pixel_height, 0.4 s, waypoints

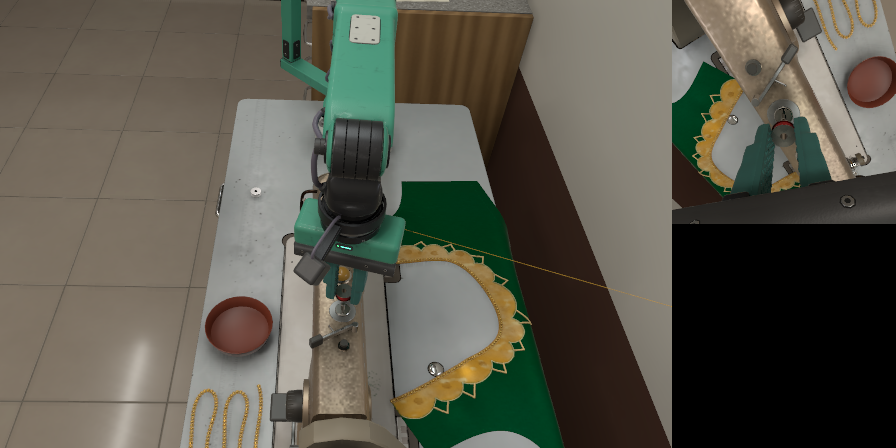R 35 571 418, 0 100 0, -97 0 25, 19. Camera 832, 3 74 68, 100 -4 0

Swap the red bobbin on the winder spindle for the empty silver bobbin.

R300264263500507500481
